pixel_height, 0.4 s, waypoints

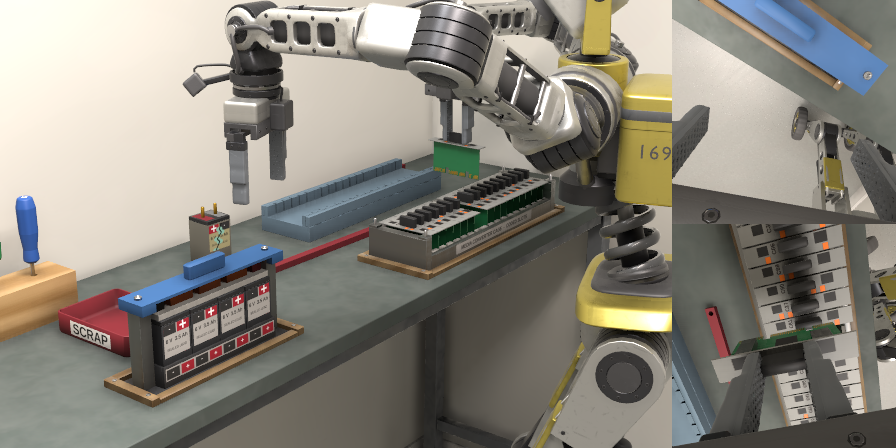R 217 498 1998, 3 100 5, 77 1 -63, 31. L -106 423 1441, 0 100 0, 35 0 94, 110. Base. Camera 687, 0 32 95, 100 1 0

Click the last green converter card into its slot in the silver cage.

R459152167499500500470 L259182265
